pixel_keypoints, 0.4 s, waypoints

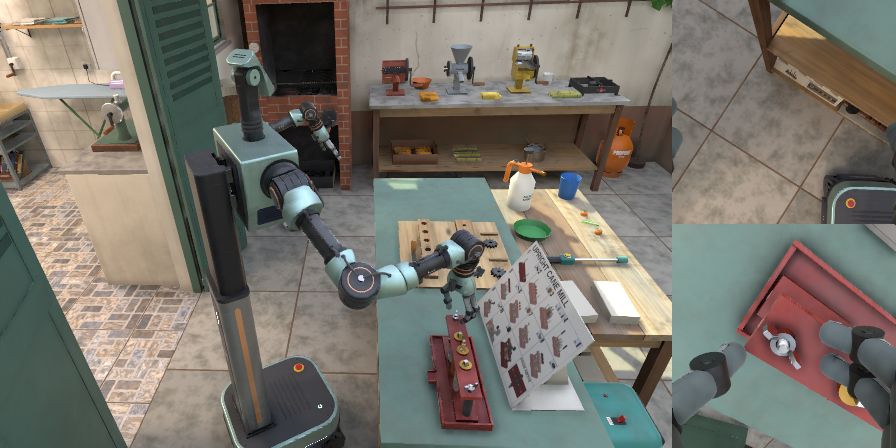R 355 256 1344, 4 84 54, 56 43 -71, 46, tips 0 -33 146, 12 30 147, -12 31 147. L -19 -332 2115, 43 64 64, 45 46 -77, 126, tips 0 75 145, 12 -74 147, -12 -74 147. Base. Camera 1100, -4 -85 -53

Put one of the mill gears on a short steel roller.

R624575486609612492630637480t500492500i500511499m500509500 L483362500 B500500500
